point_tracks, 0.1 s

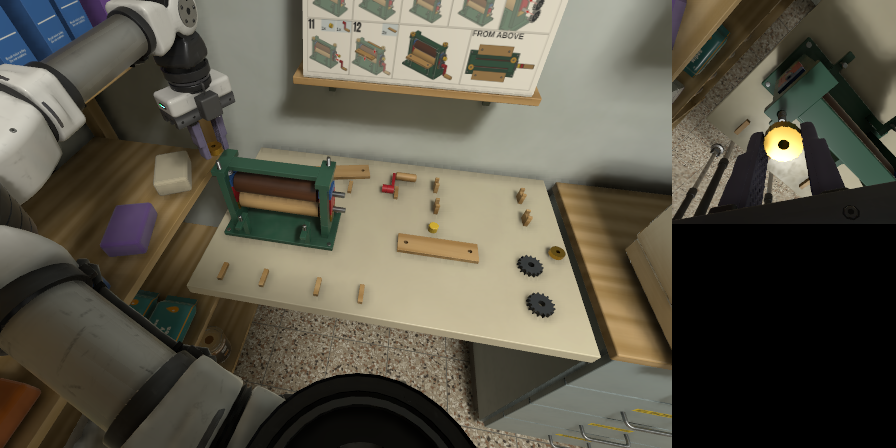R -227 -143 613, 1 65 76, 65 -58 49, 29. Base. Head 10 50. Camera 605, 0 -65 -76
0: (190.5, 82.9, 0.522)
1: (201.6, 152.1, 0.601)
2: (223.5, 139.8, 0.625)
base: (0.000, 0.000, 0.000)
head: (0.183, 0.868)

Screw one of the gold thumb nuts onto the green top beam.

0: (191.7, 89.9, 0.532)
1: (208.5, 153.4, 0.618)
2: (217.6, 148.2, 0.628)
head: (0.181, 0.868)
